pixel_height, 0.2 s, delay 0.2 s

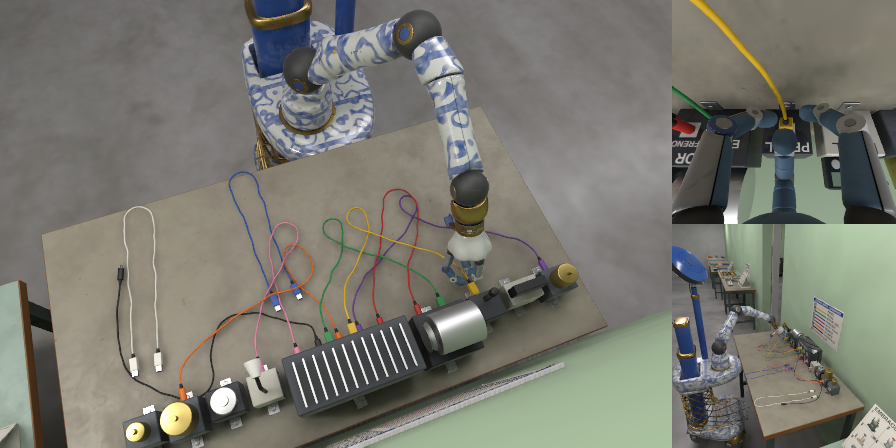R 331 1043 312, 18 83 -52, 96 -27 -10, 28, tips 0 -17 142, 25 14 146, 18 -10 96. Base. Camera 1086, 2 92 40, 100 -2 0

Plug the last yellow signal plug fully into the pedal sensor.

R469281043500500500472t500513500i478487495m500500500 B500500500
